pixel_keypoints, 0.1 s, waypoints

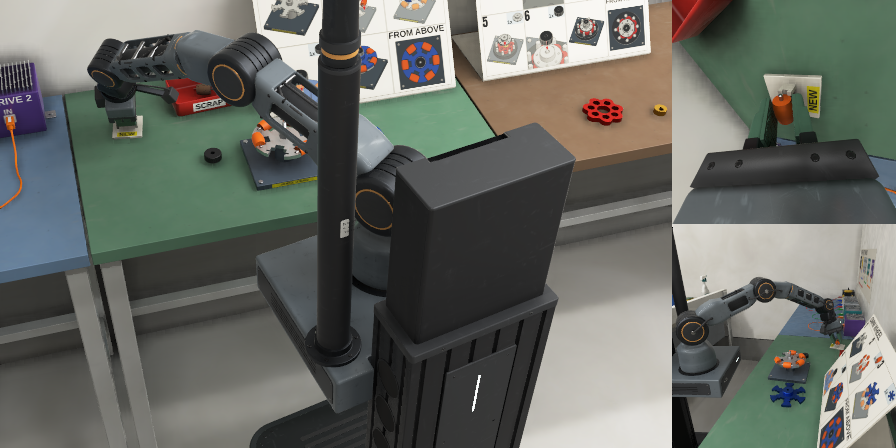R -428 -223 1944, -7 39 92, 11 92 -38, 22. Base. Camera 1207, 2 -73 -68

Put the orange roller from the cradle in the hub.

R283281494291322492291335496 B500500500
